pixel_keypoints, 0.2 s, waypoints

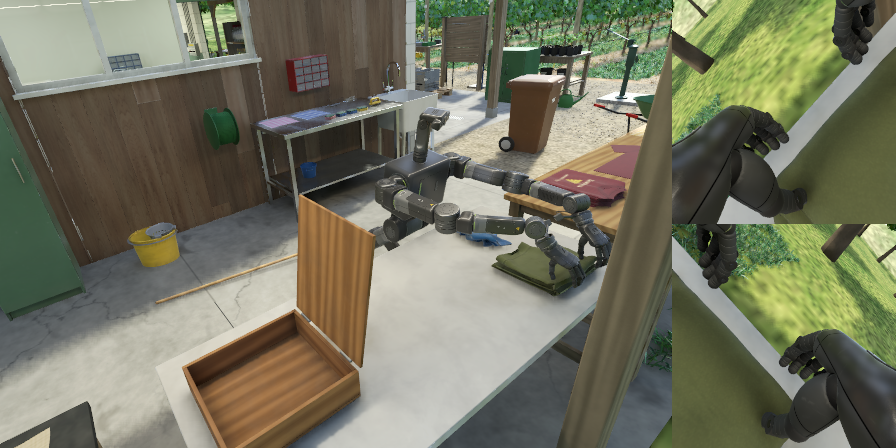R 818 196 1429, 15 89 42, 78 15 -60, 57, tips 15 11 124, 21 83 125, 4 82 125, -13 83 121, -27 85 109. L 961 138 1512, 11 91 40, -31 -35 88, 57, tips 15 -11 124, 21 -83 125, 4 -82 125, -12 -83 122, -27 -85 109. Base. Camera 982, -9 -88 -47

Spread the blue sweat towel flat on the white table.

R730529492713569495741577490t500500500i500500500m500500500r500500500l500500500 L757503494744540490760552496t500500500i500500500m500499500r500501500l500500500 B500500500
